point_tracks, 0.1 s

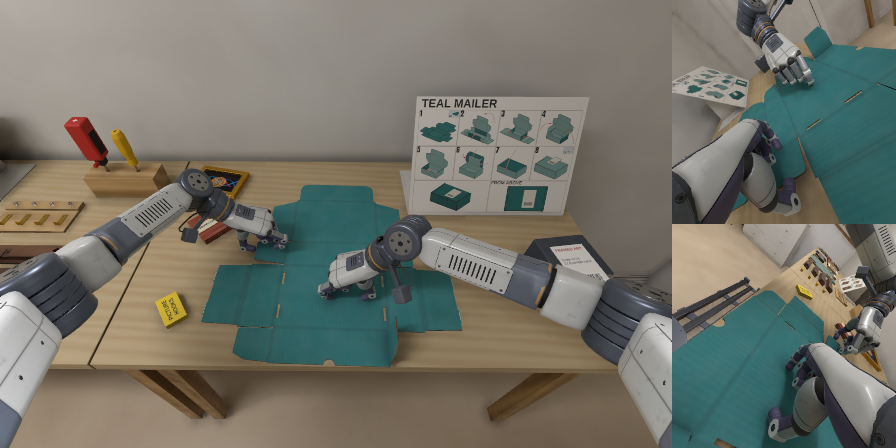R 24 162 720, 0 66 75, -100 -2 1, 40, tips 15 10 115, 15 85 116, 6 44 74, -9 40 66, -21 39 60. L -167 63 796, 15 66 74, -99 8 12, 28, tips 16 -16 108, 16 -74 107, 6 -43 74, -10 -41 66, -21 -40 60. Base. Head 0 48. Camera 651, 0 -67 -74
0: (347.4, 266.1, 0.630)
1: (359.5, 297.3, 0.719)
2: (332.3, 296.7, 0.720)
3: (0.015, 0.010, 0.115)
4: (0.015, 0.085, 0.116)
5: (0.006, 0.044, 0.074)
6: (-0.009, 0.040, 0.066)
7: (-0.021, 0.039, 0.060)
10: (249.0, 215.3, 0.707)
11: (256.5, 249.6, 0.799)
12: (275.4, 248.2, 0.793)
13: (0.016, -0.016, 0.108)
14: (0.016, -0.074, 0.107)
15: (0.006, -0.043, 0.074)
16: (-0.010, -0.041, 0.066)
17: (-0.021, -0.040, 0.060)
base: (0.000, 0.000, 0.000)
head: (0.002, 0.838)

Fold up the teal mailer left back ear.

0: (348.5, 270.7, 0.640)
1: (359.9, 301.4, 0.729)
2: (333.5, 301.0, 0.730)
3: (0.015, 0.012, 0.117)
4: (0.015, 0.087, 0.117)
5: (0.005, 0.044, 0.074)
6: (-0.010, 0.040, 0.066)
7: (-0.021, 0.040, 0.060)
10: (248.6, 208.0, 0.693)
11: (266.7, 243.5, 0.781)
12: (278.5, 241.4, 0.774)
13: (0.016, -0.023, 0.105)
17: (-0.021, -0.040, 0.059)
